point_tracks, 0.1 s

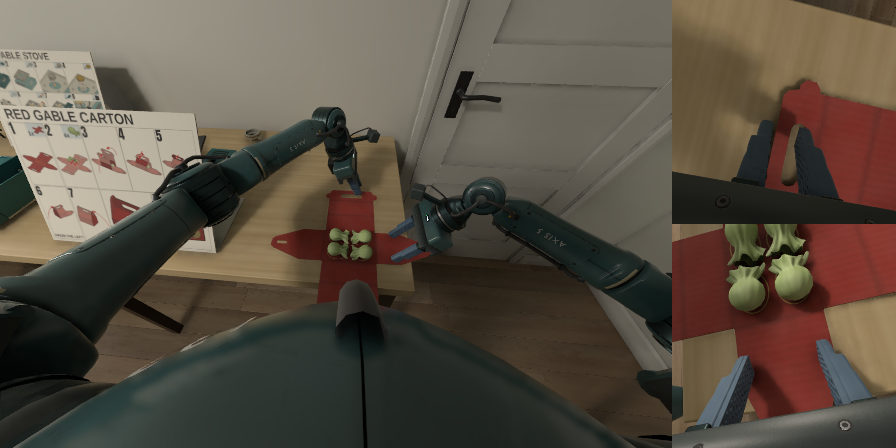R 144 50 535, -58 49 65, 6 -77 64, 59. L 62 -107 649, 37 57 73, -7 81 -59, 22. Base. Head 5 50. Camera 460, 0 -64 -77
0: (439.8, 219.0, 0.457)
1: (397.0, 258.5, 0.510)
2: (393.5, 231.0, 0.560)
10: (341.8, 153.2, 0.561)
11: (356.3, 191.4, 0.637)
12: (356.4, 181.1, 0.661)
base: (0.000, 0.000, 0.000)
head: (0.079, 0.879)

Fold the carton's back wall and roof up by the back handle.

0: (438.6, 220.7, 0.461)
1: (396.5, 259.7, 0.514)
2: (393.1, 232.4, 0.564)
10: (341.7, 156.8, 0.570)
11: (356.0, 193.9, 0.646)
12: (356.1, 183.6, 0.670)
head: (0.077, 0.878)
